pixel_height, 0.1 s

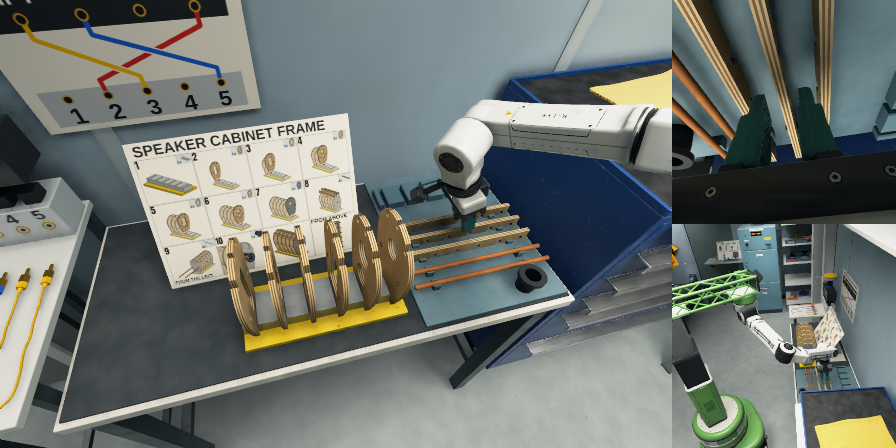R 288 561 481, 32 94 9, -24 -1 97, 26. Base. Head -44 50. Camera 626, 0 77 64, 100 0 0

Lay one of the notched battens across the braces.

R463221060500500500500
